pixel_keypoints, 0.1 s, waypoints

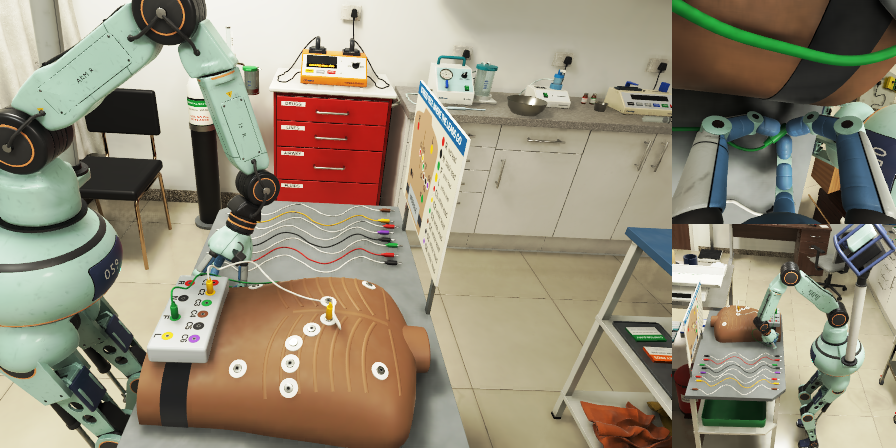R -264 147 950, -41 91 11, -91 -42 8, 10, tips 0 -13 132, 10 5 132, -11 7 132. Base. Camera 631, 6 -86 -50

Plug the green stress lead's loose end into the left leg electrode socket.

R394522505381603501372598498t500503498i495498497m505496497 B500501500
